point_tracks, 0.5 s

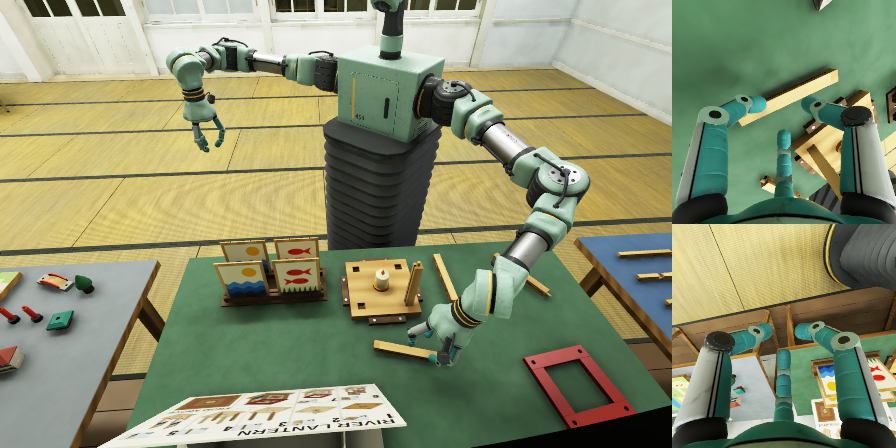R -416 -261 1019, 1 74 67, 79 41 -45, 31, tips 0 -24 147, 20 12 146, -20 11 146. L 208 280 724, -32 66 69, -95 -23 -22, 47, tips 0 31 147, 27 -16 146, -27 -16 147. Base. Camera 763, 0 -74 -67
0: (197.2, 107.3, 0.939)
1: (203.7, 141.3, 1.031)
2: (213.1, 145.8, 1.008)
3: (0.000, -0.024, 0.147)
4: (0.020, 0.012, 0.146)
5: (-0.020, 0.011, 0.146)
10: (453.9, 320.5, 0.641)
11: (411.3, 341.1, 0.716)
12: (436.6, 345.1, 0.731)
13: (0.000, 0.031, 0.147)
14: (0.027, -0.016, 0.146)
15: (-0.027, -0.016, 0.147)
base: (0.000, 0.000, 0.000)

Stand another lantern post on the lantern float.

0: (197.3, 107.3, 0.938)
1: (203.8, 141.2, 1.031)
2: (213.2, 145.8, 1.007)
4: (0.021, 0.012, 0.147)
5: (-0.021, 0.012, 0.147)
10: (485.5, 329.8, 0.644)
11: (430.1, 340.0, 0.710)
12: (450.7, 351.7, 0.729)
14: (0.027, -0.015, 0.147)
15: (-0.028, -0.016, 0.146)
